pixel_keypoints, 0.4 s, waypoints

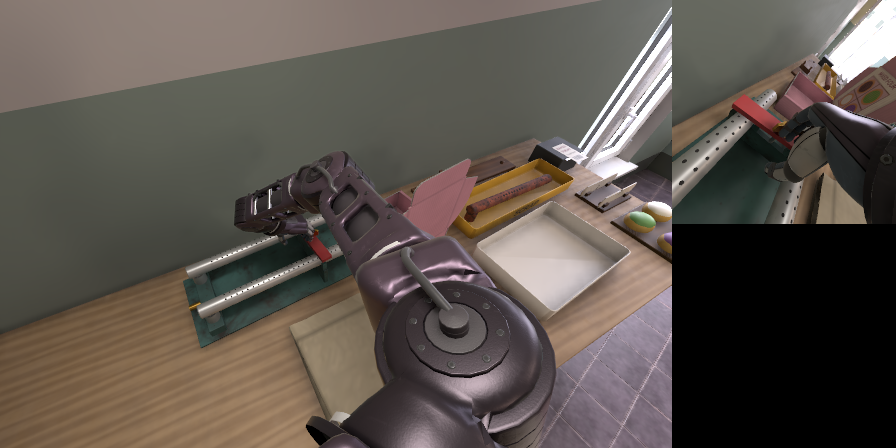R -112 35 829, -4 60 80, 83 -43 37, 40, tips 13 13 104, 16 64 105, 3 66 105, -11 66 102, -23 68 91. Base. Head -54 48. Camera 774, 0 -67 -74

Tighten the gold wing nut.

R452461475447513480464500477t500500500i503500500m500500500r500500500l500499500 B500500500
